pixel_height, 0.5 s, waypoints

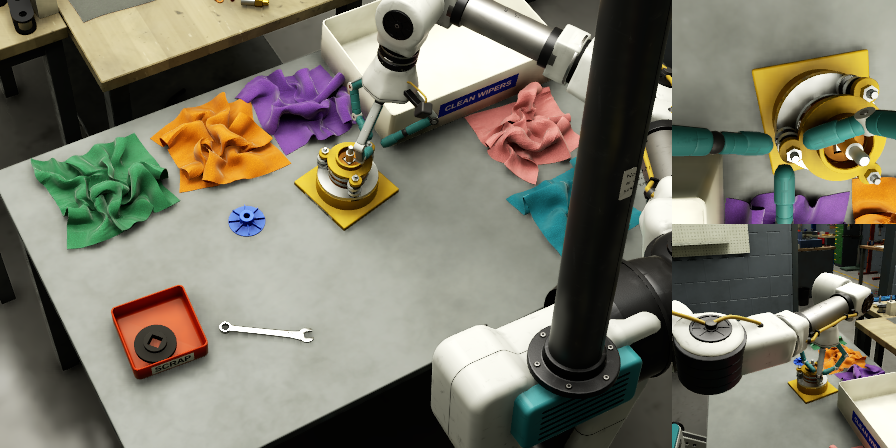R 137 1408 1118, -10 99 -10, -99 -11 -5, 23, tips 0 -16 167, 19 11 167, -14 8 168. Base. Camera 1468, 5 82 57, 100 -6 0

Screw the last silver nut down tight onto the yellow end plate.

R371150066501499500497t500501499i495497500m500500500 B500500500
